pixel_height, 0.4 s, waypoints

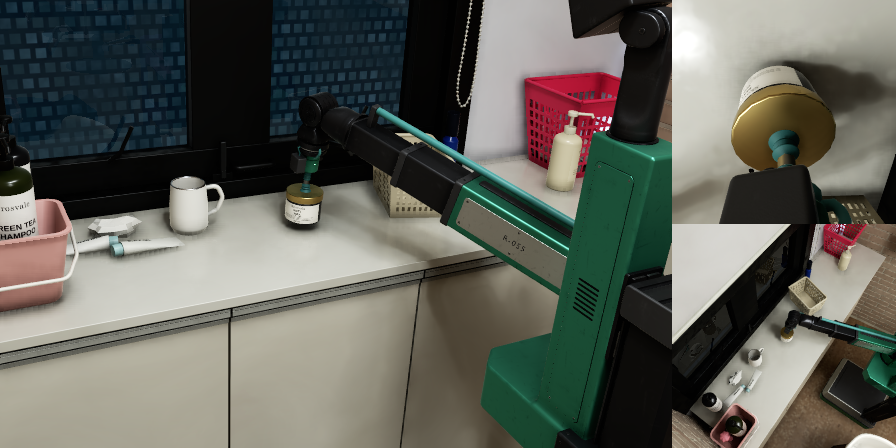R -30 667 1598, -11 99 9, -55 -14 83, 0. Camera 752, 2 42 91, 100 -6 0

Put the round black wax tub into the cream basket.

R313139200509501512500
